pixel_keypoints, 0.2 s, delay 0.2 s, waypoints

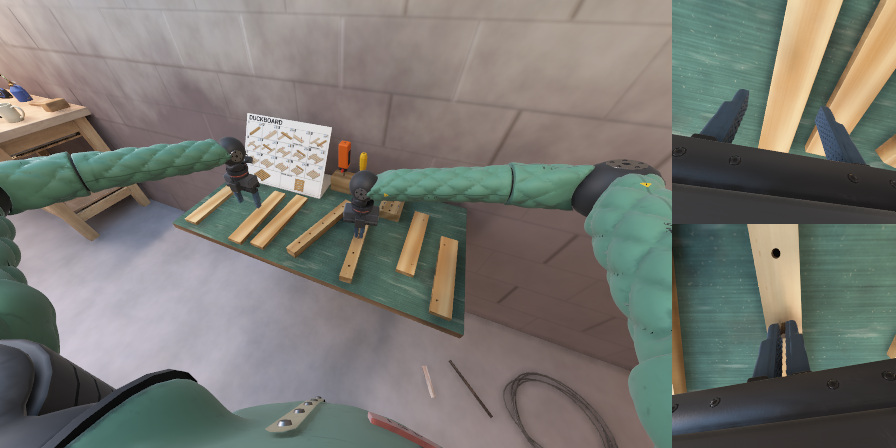R 82 35 795, 0 70 72, 98 13 -13, 6. L -332 -85 860, 0 70 72, 92 27 -27, 73. Base. Head 11 45. Camera 647, 0 -70 -72

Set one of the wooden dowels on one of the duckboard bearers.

R525476500517513501526514499 L403426499423470500403461499 B500500500 E500500
